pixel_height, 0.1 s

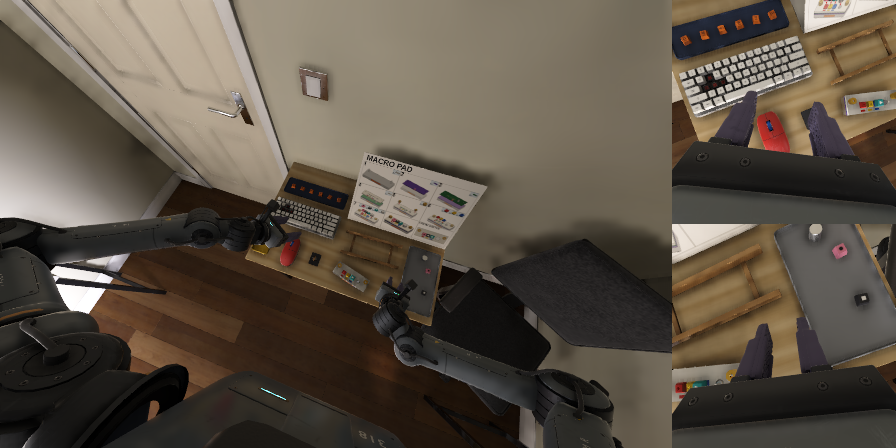R 208 817 90, 31 79 52, 86 0 -52, 30. L -152 701 260, 45 81 38, 65 0 -76, 60. Base. Camera 902, 0 93 36, 100 0 0

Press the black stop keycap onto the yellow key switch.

R410287083500497500500 L289227201 B500500500
